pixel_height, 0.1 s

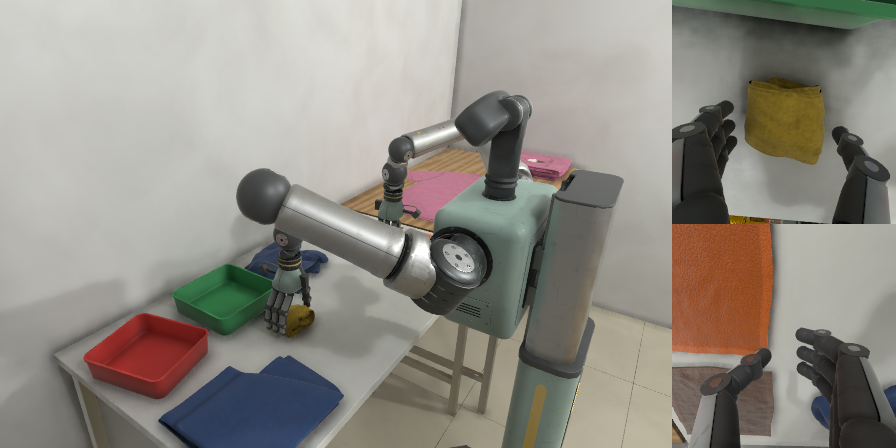R 175 668 1351, -1 100 1, -49 1 -87, 29, tips 0 -24 145, 23 22 146, 0 22 146, -23 22 146. L -118 723 1023, -1 100 -2, 55 2 84, 114, tips 0 67 145, 23 -64 147, 0 -65 147, -23 -65 147. Base. Camera 764, 0 41 91, 100 0 0

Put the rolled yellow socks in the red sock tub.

R389240097500500500499t500500500i500499500m500500500r500499500 L291317028500500500501t500499500i500500500m500500500r500500500 B500500500
